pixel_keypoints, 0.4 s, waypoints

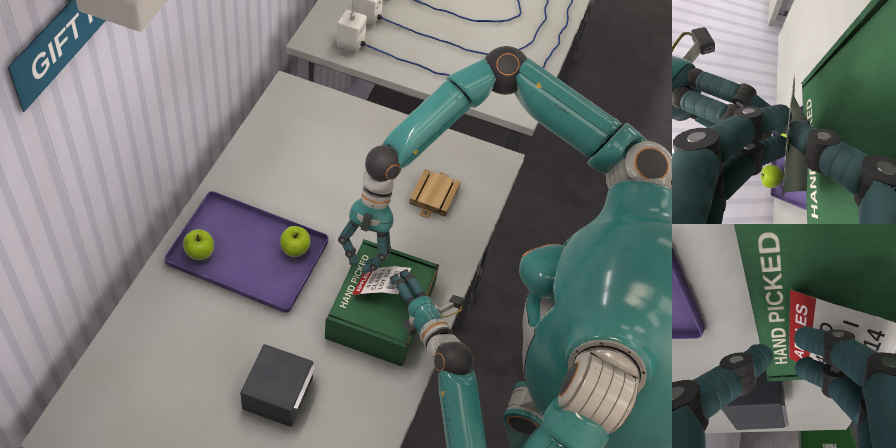R 53 77 1962, -17 83 53, 93 32 -20, 14, tips 0 -16 145, 12 15 147, -12 15 147. L 131 116 1924, -38 -59 71, 22 69 69, 0, tips 0 10 144, 12 -3 145, -12 -3 145. Base. Camera 1763, 4 -60 -80

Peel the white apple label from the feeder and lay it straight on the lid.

R535483500514549501533558500t500499500i500500500m500500500 L590644504564591504562580502t500493497i500505498m500505498 B500500500
